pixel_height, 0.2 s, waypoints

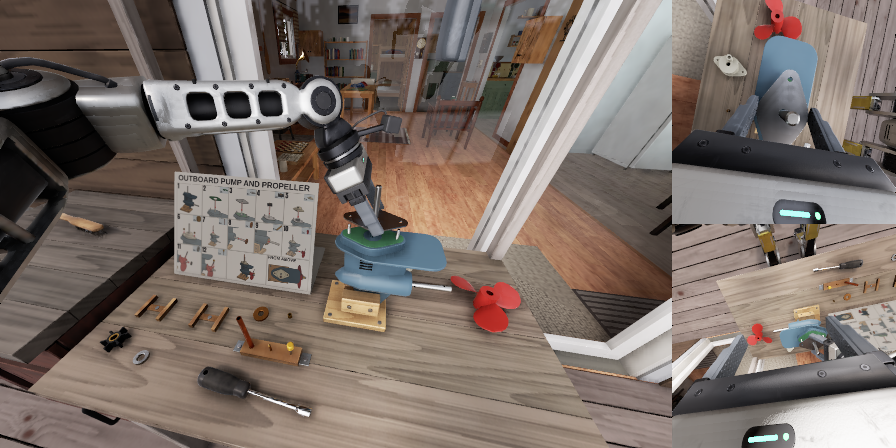R 115 -10 125, 0 100 0, -99 0 16, 110. L 75 234 342, 49 87 -8, -17 0 -98, 69. Base. Head 9 36. Camera 523, 0 59 80, 100 0 0

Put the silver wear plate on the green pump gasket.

R609026534 L375217284500500500490 B500500500
